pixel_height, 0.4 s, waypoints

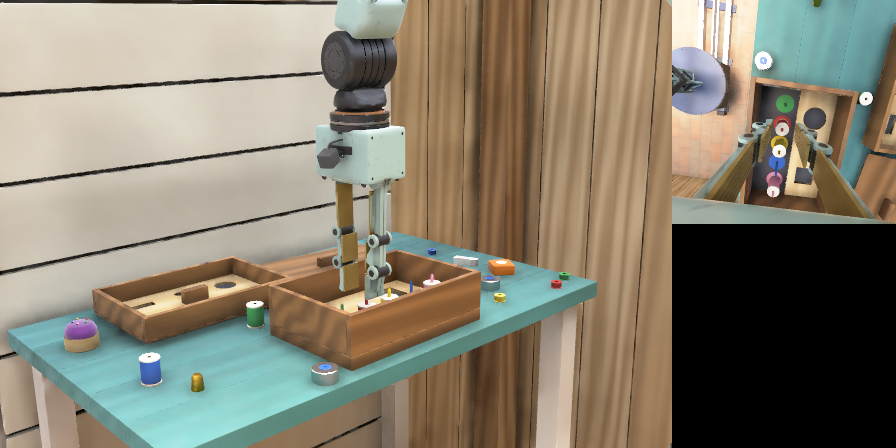R 32 378 1158, 0 100 1, -66 -1 75, 45. Base. Camera 484, -1 24 97, 100 2 0

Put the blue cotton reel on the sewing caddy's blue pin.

R274280124500500500500 B500500500
